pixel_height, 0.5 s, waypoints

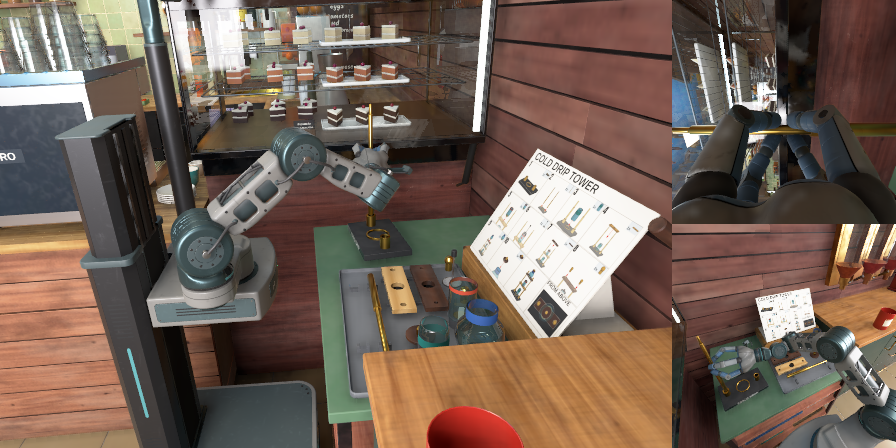R 87 381 1331, 6 0 100, -71 70 4, 18, tips 0 -18 156, 18 0 157, 0 19 157, -19 0 157. Camera 625, -2 41 91, 100 4 0

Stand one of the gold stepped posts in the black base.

R370159235500500500485t500508496i486500492m498484491r515500492
